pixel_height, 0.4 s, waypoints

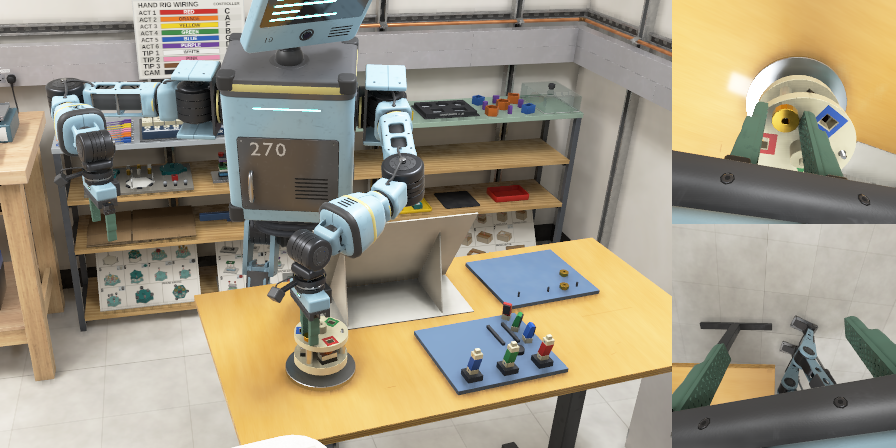R -548 849 1652, -1 100 0, -55 -1 84, 110. L -36 949 1352, 1 100 0, -41 1 91, 31. Base. Camera 1074, 1 45 89, 100 -2 0

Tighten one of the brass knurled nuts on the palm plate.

L309334125499392500500
